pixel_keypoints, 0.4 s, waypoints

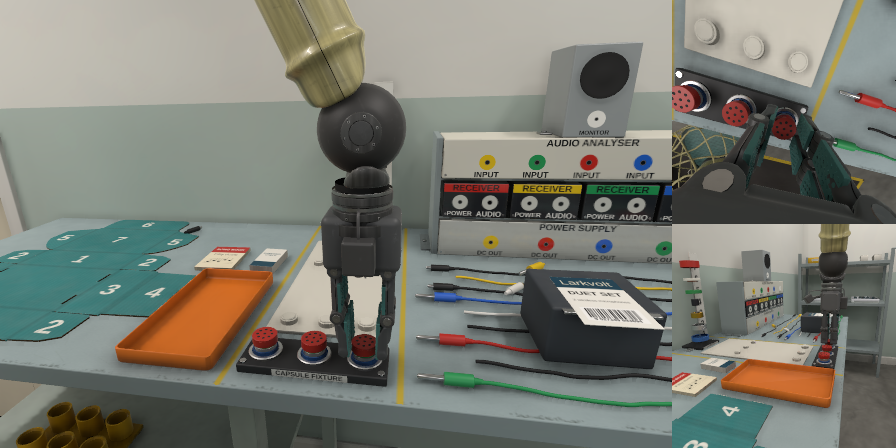R 33 126 462, 4 95 31, 98 2 -18, 28. Base. Camera 316, -3 -95 -31

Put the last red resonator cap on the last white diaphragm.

R526517502505658503550664500 B500500500
